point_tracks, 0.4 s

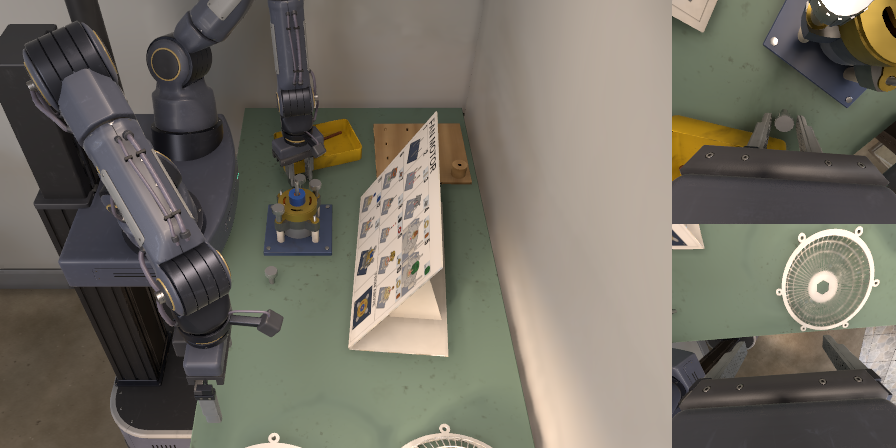R -168 219 937, 0 69 73, 0 73 -69, 110. L -85 -111 1550, 1 69 73, -87 36 -33, 35. Base. Camera 1086, 0 -69 -73
0: (205.9, 327.8, 0.849)
1: (223.4, 337.1, 0.981)
2: (212.2, 417.6, 0.892)
10: (296.7, 136.9, 1.463)
11: (288.7, 180.2, 1.541)
12: (309.4, 172.5, 1.559)
base: (0.000, 0.000, 0.000)

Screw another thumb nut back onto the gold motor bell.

0: (206.1, 327.7, 0.850)
1: (223.5, 337.1, 0.981)
2: (212.3, 417.5, 0.892)
10: (296.6, 136.7, 1.462)
11: (295.2, 177.6, 1.546)
12: (302.8, 174.7, 1.553)
